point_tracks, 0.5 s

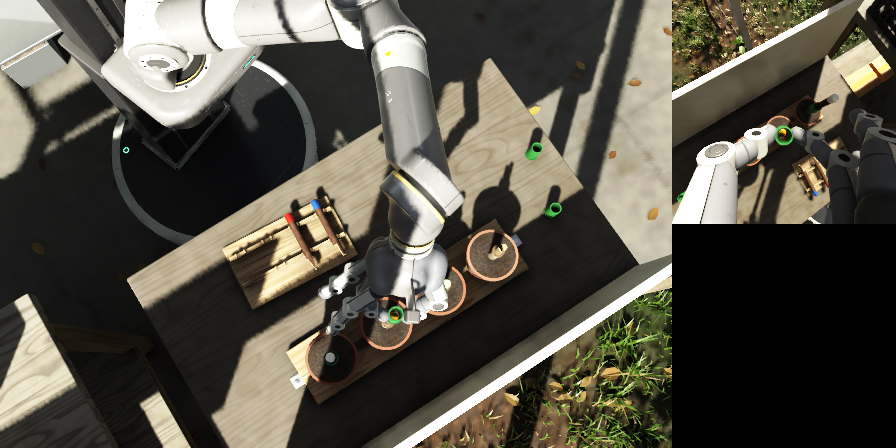R 91 135 1092, -5 62 78, -100 -6 -1, 15, tips 0 -21 175, 30 94 177, 0 18 178, -30 108 170. Base. Camera 1443, -1 -19 -98
0: (404.6, 265.9, 0.998)
1: (406.1, 311.8, 1.092)
2: (383.4, 310.4, 1.092)
3: (0.000, -0.021, 0.175)
4: (0.030, 0.094, 0.177)
5: (0.000, 0.018, 0.178)
6: (-0.030, 0.108, 0.170)
base: (0.000, 0.000, 0.000)

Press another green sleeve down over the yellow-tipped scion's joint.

0: (404.6, 268.4, 1.025)
1: (400.4, 312.7, 1.119)
2: (387.7, 312.0, 1.119)
3: (0.000, 0.011, 0.158)
5: (0.000, -0.030, 0.147)
6: (-0.030, 0.109, 0.170)
